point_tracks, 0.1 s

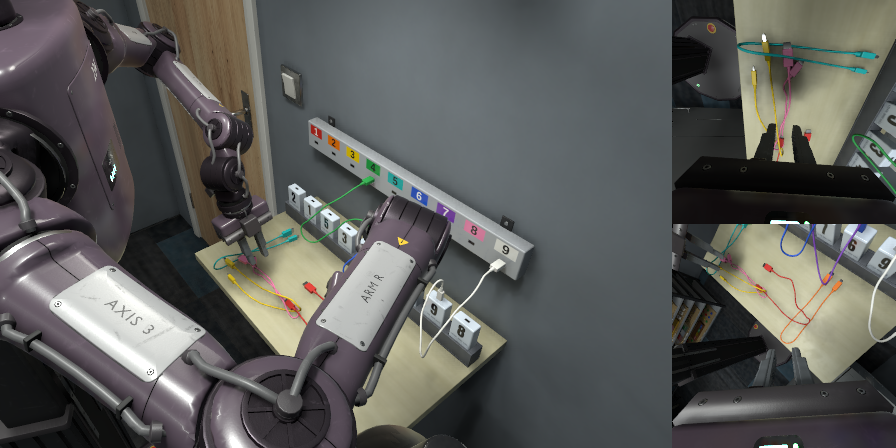R 16 159 759, -26 50 82, 95 29 13, 22. L -171 67 1026, 22 79 58, 76 -51 41, 22. Base. Camera 796, 0 -77 -63
0: (369.0, 293.6, 0.660)
1: (332.4, 318.3, 0.756)
2: (357.2, 325.2, 0.762)
10: (237.5, 209.2, 0.957)
11: (264.1, 248.5, 1.035)
12: (248.0, 258.9, 1.018)
base: (0.000, 0.000, 0.000)

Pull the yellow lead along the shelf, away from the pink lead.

0: (369.2, 293.3, 0.658)
1: (332.3, 317.8, 0.754)
2: (357.0, 324.7, 0.760)
10: (232.4, 206.3, 0.964)
11: (257.2, 245.5, 1.044)
12: (240.9, 255.5, 1.026)
